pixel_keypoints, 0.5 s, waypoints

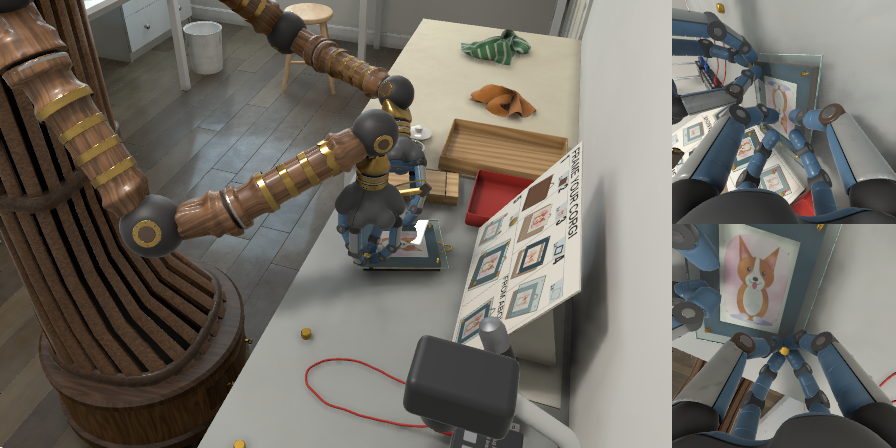R 63 60 1162, -2 77 64, -51 54 -67, 12, tips 0 -16 178, 17 -3 178, 4 16 179, -14 3 177. L 138 -14 1241, 1 99 -16, -72 12 69, 27, tips 0 23 179, 23 0 179, 0 -24 178, -24 0 179. Base. Camera 822, 2 -77 -63

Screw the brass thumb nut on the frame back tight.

R534474501534540495526545506t500510495i487508493m492486492r512492493 L560415504552497507571493503t500507504i500500500m500500500r479512507 B500500500
